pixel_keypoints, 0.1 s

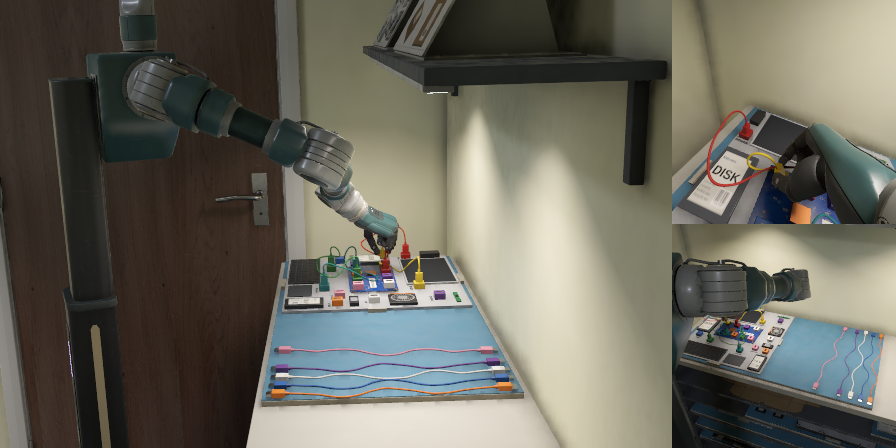R 114 63 2008, 7 81 59, 100 -8 -1, 4, tips 15 34 124, 16 60 125, 7 45 63, -10 43 56, -22 42 51. Camera 593, -3 -97 -23

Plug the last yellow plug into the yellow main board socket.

R543474504542538499549537499t501508498i501493498r500500500l500500500
